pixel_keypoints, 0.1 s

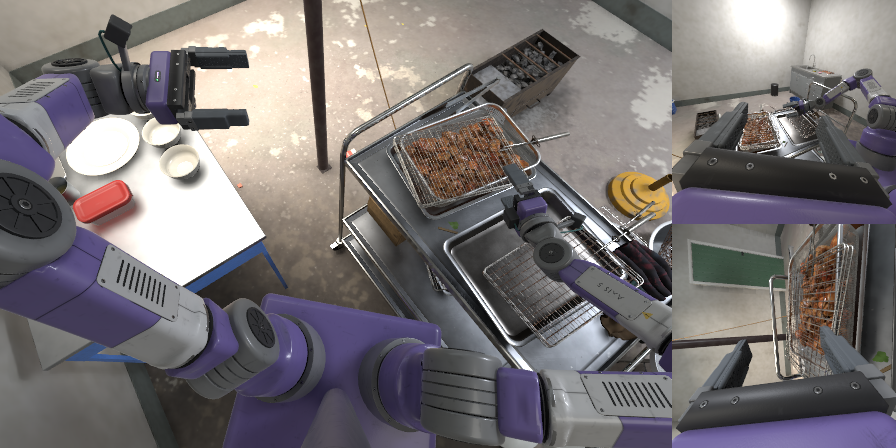R 417 -92 795, -6 -73 68, 31 64 70, 94. L -145 -205 498, 99 -5 10, 8 96 -28, 94. Camera 928, 0 -40 -92

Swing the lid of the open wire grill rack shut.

done
